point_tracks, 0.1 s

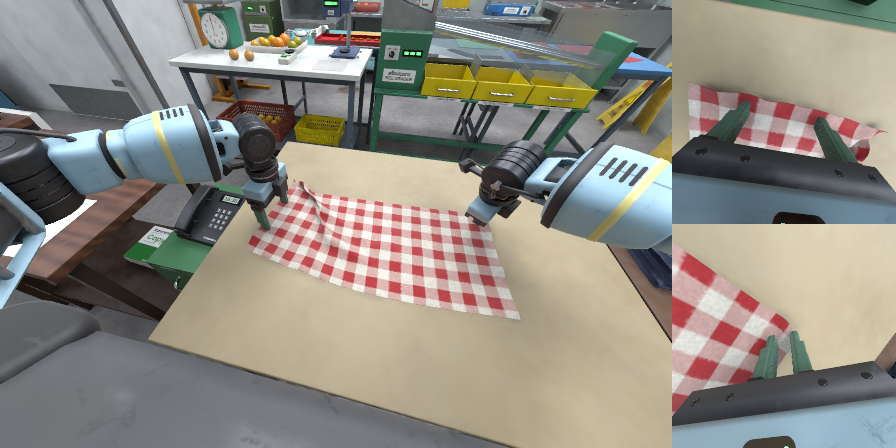R 370 -19 569, 31 37 87, 69 -72 6, 18. L -160 -32 589, -1 64 77, 32 -73 61, 90. Base. Camera 443, 0 -64 -76
0: (495.4, 192.6, 0.464)
1: (475.7, 221.1, 0.568)
2: (485.5, 210.3, 0.570)
10: (263.4, 173.8, 0.497)
11: (283.8, 197.1, 0.622)
12: (263.6, 226.1, 0.555)
base: (0.000, 0.000, 0.000)

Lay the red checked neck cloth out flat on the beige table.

0: (494.8, 193.5, 0.467)
1: (474.9, 222.1, 0.571)
2: (484.7, 211.3, 0.573)
10: (263.3, 175.1, 0.499)
11: (283.6, 198.2, 0.624)
12: (263.4, 227.2, 0.557)
